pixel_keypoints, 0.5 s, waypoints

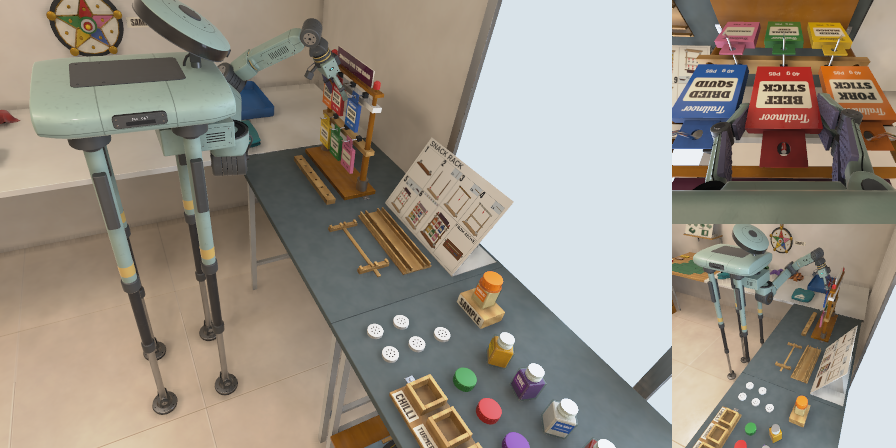R 11 -488 1606, 37 56 74, -44 -59 68, 79. Base. Camera 1772, 9 -78 -62

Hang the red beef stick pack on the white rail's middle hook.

R488268505506315507496300502
